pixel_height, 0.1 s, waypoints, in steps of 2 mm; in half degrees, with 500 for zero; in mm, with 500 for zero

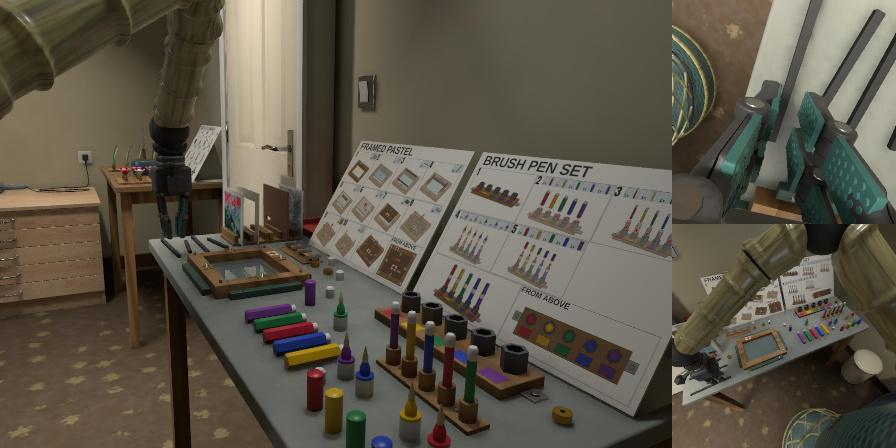R -375 265 1169, 0 100 0, 86 0 51, 17. Camera 1124, 0 21 98, 100 -2 0

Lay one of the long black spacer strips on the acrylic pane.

R173244409501500500500
